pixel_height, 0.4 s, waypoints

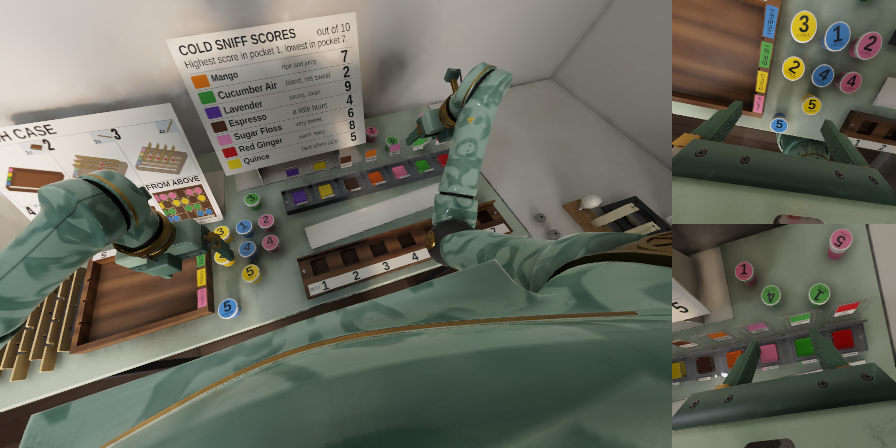R 241 440 502, -15 89 43, 95 1 31, 69. L -274 431 138, 0 100 0, 95 0 30, 110. Base. Camera 573, 0 89 46, 100 0 0

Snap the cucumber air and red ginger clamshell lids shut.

R435124129525500508500 L197262142 B500500500
